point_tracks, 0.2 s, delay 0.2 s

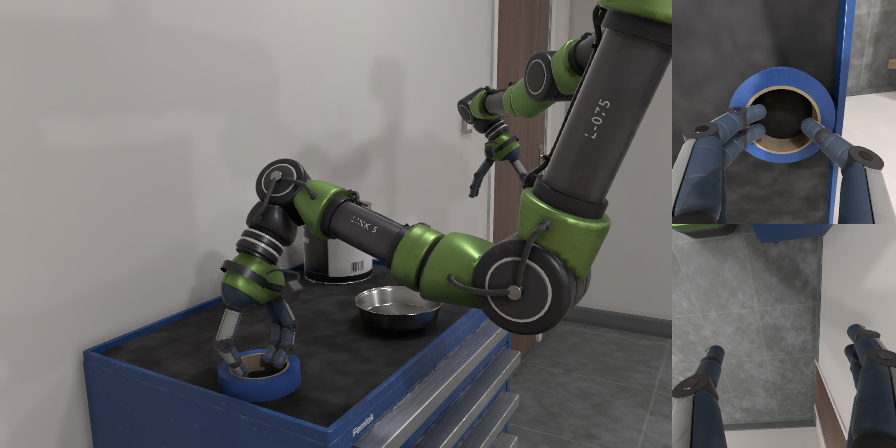R 429 -80 1577, 3 98 20, -84 -9 54, 126, tips 0 -75 146, 12 74 147, -12 74 147. L -107 188 830, 3 98 20, -71 16 -69, 37, tips 0 27 145, 12 -27 146, -12 -27 146. Camera 382, -3 -98 -20
0: (501.4, 145.7, 1.553)
1: (528.6, 193.9, 1.538)
2: (473.2, 190.6, 1.617)
3: (0.000, -0.075, 0.146)
4: (0.012, 0.074, 0.147)
5: (-0.012, 0.074, 0.147)
10: (251.4, 276.3, 0.807)
11: (239.7, 367.7, 0.811)
12: (273.2, 354.2, 0.850)
13: (0.000, 0.027, 0.145)
14: (0.012, -0.027, 0.146)
15: (-0.012, -0.027, 0.146)

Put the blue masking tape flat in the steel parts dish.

0: (501.3, 145.8, 1.553)
1: (528.6, 193.9, 1.538)
2: (473.1, 190.6, 1.617)
10: (251.5, 271.6, 0.806)
11: (233.8, 365.4, 0.804)
12: (278.7, 347.8, 0.856)
13: (0.000, 0.037, 0.146)
14: (0.012, -0.034, 0.147)
15: (-0.012, -0.037, 0.148)
